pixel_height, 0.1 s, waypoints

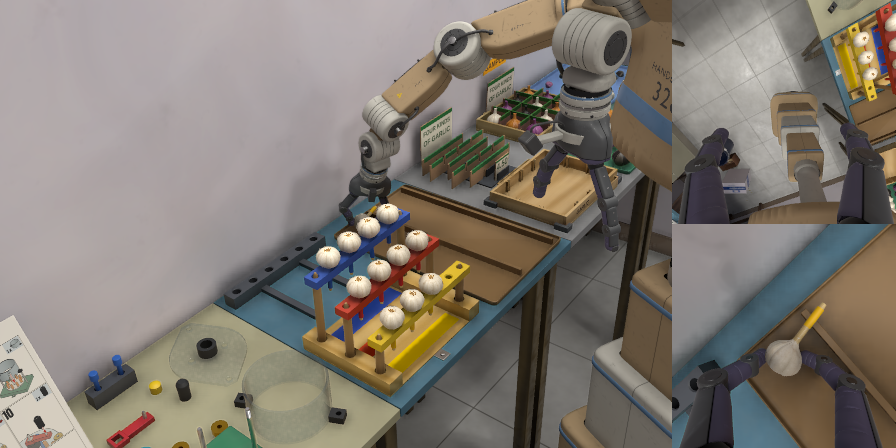R -15 966 1494, -20 95 23, 98 18 11, 34, tips 0 -25 146, 0 25 146. L 270 565 858, 0 100 0, -40 0 92, 126, tips 0 75 146, 0 -74 147. Base. Camera 994, -4 54 84, 100 8 0

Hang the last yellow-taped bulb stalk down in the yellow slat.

R362220029500500500486t500511497i500484496 L573212430500500500500 B499500500
